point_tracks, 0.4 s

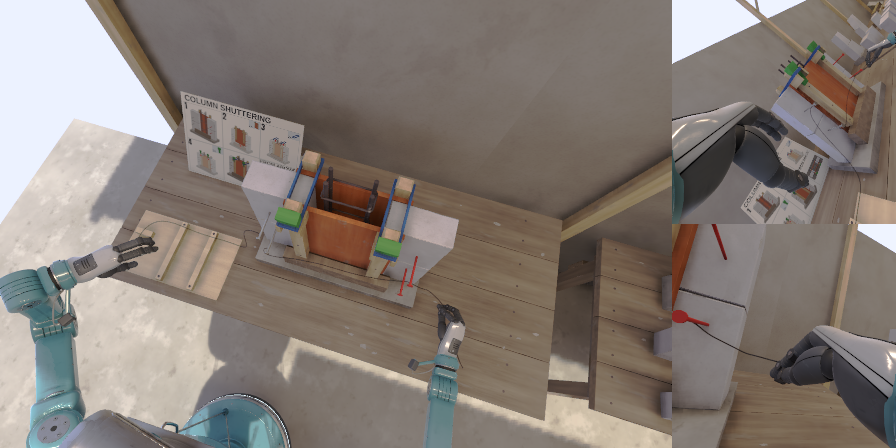R 309 247 1052, -8 -57 82, 57 -70 -43, 0, tips 13 47 124, 23 46 124, 4 49 127. L -464 76 859, 40 -7 91, -76 54 37, 66, tips 15 -6 125, 21 -87 126, 4 -87 126. Base. Camera 1203, 2 -36 -93
0: (455.3, 341.9, 0.953)
1: (438.4, 309.6, 1.056)
2: (443.2, 305.5, 1.047)
3: (0.013, 0.047, 0.124)
4: (0.023, 0.046, 0.124)
5: (0.004, 0.049, 0.127)
10: (89.2, 264.0, 0.750)
11: (130.7, 263.9, 0.875)
12: (150.7, 245.8, 0.843)
13: (0.015, -0.006, 0.125)
14: (0.021, -0.087, 0.126)
15: (0.004, -0.087, 0.126)
base: (0.000, 0.000, 0.000)

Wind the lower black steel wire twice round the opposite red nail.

0: (461.2, 339.9, 0.900)
1: (446.6, 307.6, 1.006)
2: (450.9, 302.9, 0.997)
3: (0.016, 0.062, 0.118)
4: (0.020, 0.038, 0.121)
5: (0.005, 0.042, 0.123)
10: (89.2, 264.0, 0.750)
11: (130.7, 264.0, 0.875)
12: (150.7, 245.8, 0.843)
13: (0.015, -0.005, 0.125)
15: (0.005, -0.087, 0.126)
